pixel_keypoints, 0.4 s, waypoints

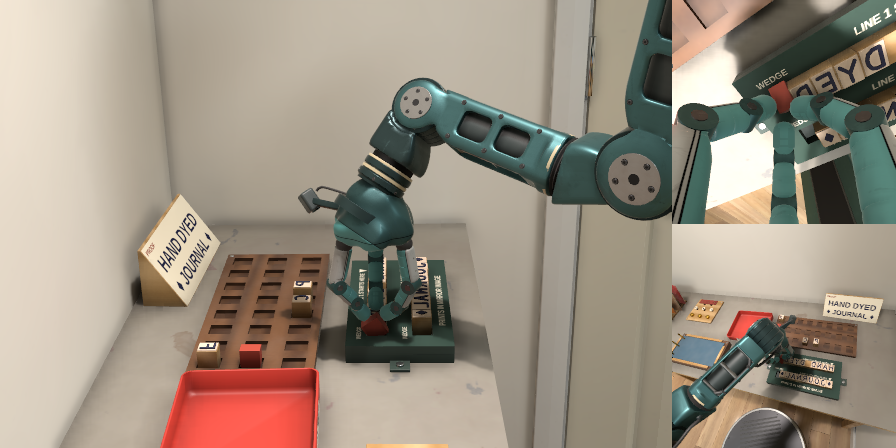R 48 99 1197, 3 91 41, 89 -21 40, 14, tips 0 -16 151, 13 7 151, -13 8 151. Camera 601, -3 -93 -37

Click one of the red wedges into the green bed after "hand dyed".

R537483503524627499553615501t500500501i501501502m499500501
